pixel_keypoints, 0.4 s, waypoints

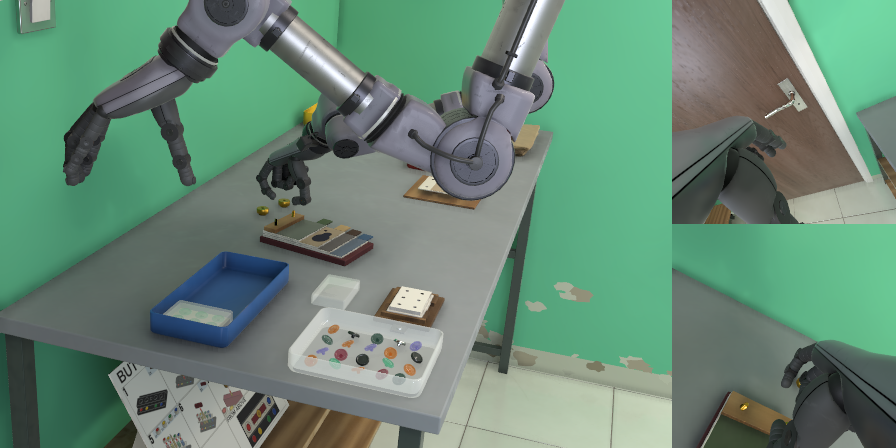R -96 -41 1681, -6 93 35, -77 -27 57, 22, tips 16 21 109, 23 73 110, 5 44 74, -11 40 66, -27 38 59. L -224 -58 989, -7 93 35, 100 6 2, 96, tips 15 12 123, 26 -105 124, 5 -106 125, -16 -106 122, -40 -102 103. Base. Camera 626, 6 -93 -35

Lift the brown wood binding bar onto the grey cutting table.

R452376499456472500443465498t500505498i499493497m500500497r500500497l500500498 L297261500351426501247416501 B500500500
